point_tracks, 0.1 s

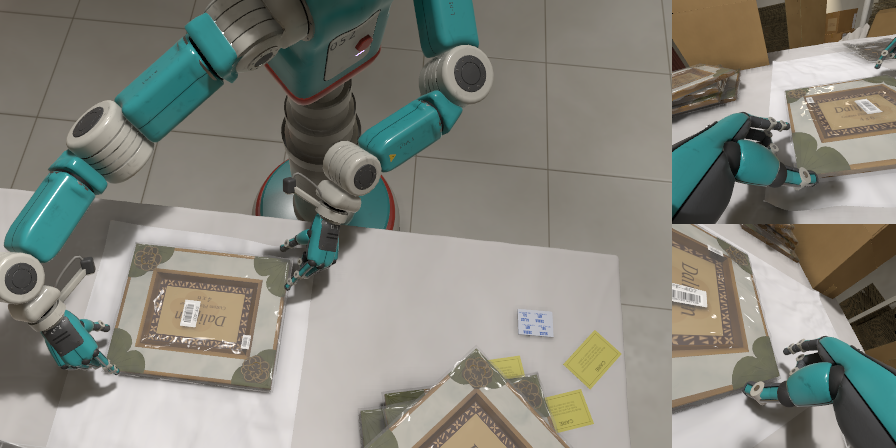R -307 164 815, 13 33 94, 53 78 -35, 30, tips 23 7 83, 11 66 82, 4 29 49, -7 26 44, -14 26 40. L -64 57 862, -67 43 60, -22 -89 40, 32, tips 11 -3 84, 17 -62 84, 4 -29 50, -7 -26 44, -14 -25 40. Camera 849, 0 -39 -92
0: (51.5, 332.6, 0.703)
1: (94.8, 331.5, 0.824)
2: (109.9, 363.8, 0.807)
3: (0.023, 0.007, 0.083)
4: (0.011, 0.066, 0.082)
5: (0.004, 0.029, 0.049)
6: (-0.007, 0.026, 0.044)
7: (-0.014, 0.026, 0.040)
10: (347.7, 227.0, 0.790)
11: (285.5, 247.1, 0.872)
12: (292.4, 281.2, 0.851)
13: (0.011, -0.003, 0.084)
14: (0.017, -0.062, 0.084)
15: (0.004, -0.029, 0.050)
16: (-0.007, -0.026, 0.044)
17: (-0.014, -0.025, 0.040)

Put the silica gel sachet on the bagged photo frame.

0: (60.9, 329.6, 0.683)
1: (101.8, 324.5, 0.806)
2: (121.9, 366.8, 0.783)
3: (0.011, -0.007, 0.082)
4: (0.010, 0.069, 0.082)
5: (0.005, 0.029, 0.049)
6: (-0.006, 0.026, 0.044)
10: (361.1, 218.7, 0.778)
11: (295.8, 235.4, 0.863)
12: (305.0, 278.7, 0.837)
13: (0.010, 0.008, 0.082)
14: (0.011, -0.069, 0.082)
15: (0.004, -0.028, 0.050)
